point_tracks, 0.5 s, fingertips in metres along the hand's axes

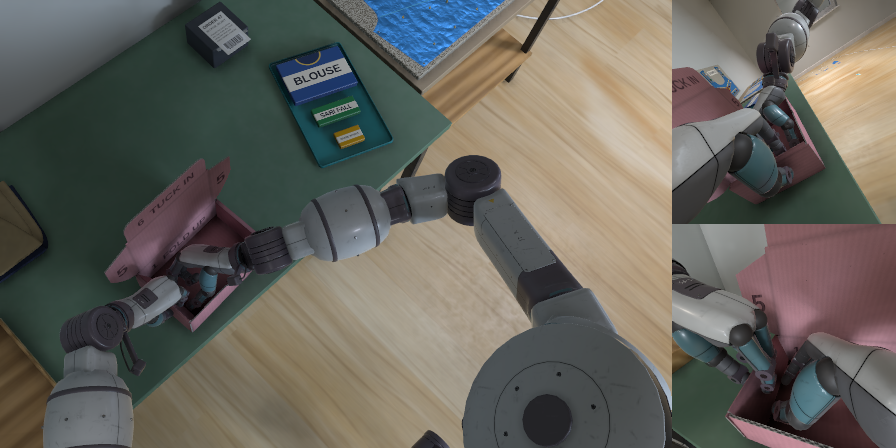R -337 156 1516, -45 75 49, -78 -59 19, 17, tips 22 31 153, 23 84 155, 9 54 93. L -353 179 1469, -1 26 96, -61 76 -22, 0, tips 24 -47 151, 27 -77 155, 9 -55 80. Base. Camera 1509, 11 -39 -91
0: (201.7, 254.5, 1.457)
1: (188.6, 299.1, 1.512)
2: (176.1, 288.8, 1.519)
3 thumb: (0.022, 0.031, 0.153)
4 index: (0.023, 0.084, 0.155)
5 middle: (0.009, 0.054, 0.093)
10: (156.4, 297.7, 1.353)
11: (166.8, 310.3, 1.467)
12: (173.0, 303.0, 1.471)
13 thumb: (0.024, -0.047, 0.151)
14 index: (0.027, -0.077, 0.155)
15 middle: (0.009, -0.055, 0.080)
base: (0.000, 0.000, 0.000)

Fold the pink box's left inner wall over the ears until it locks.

0: (191.9, 265.6, 1.447)
1: (178.9, 309.9, 1.503)
2: (166.5, 299.5, 1.510)
3 thumb: (0.022, 0.032, 0.153)
10: (156.2, 299.4, 1.361)
11: (167.0, 311.7, 1.475)
12: (173.1, 304.4, 1.479)
13 thumb: (0.025, -0.070, 0.142)
14 index: (0.029, -0.049, 0.144)
15 middle: (0.009, -0.056, 0.079)
